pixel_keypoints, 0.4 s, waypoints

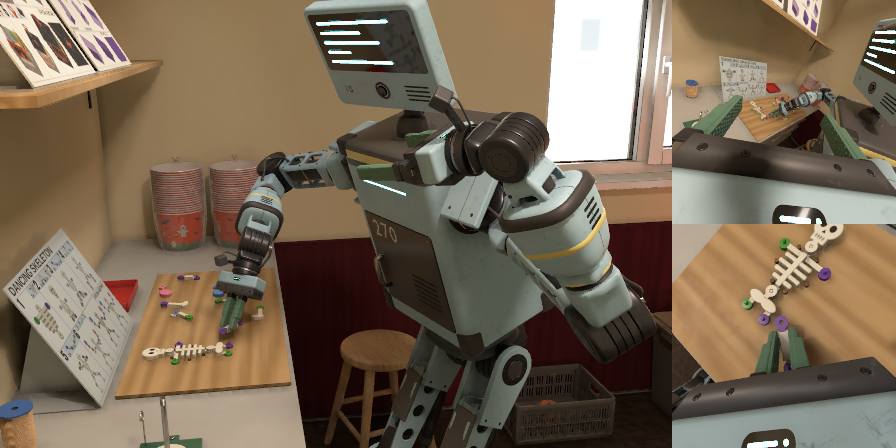R -257 240 1622, -26 93 -26, -88 -12 47, 15. L 82 -102 1010, -70 -2 72, 64 -46 61, 110. Base. Camera 1528, -2 -96 -27

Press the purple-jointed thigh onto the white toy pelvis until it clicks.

R409579497397650499391648494
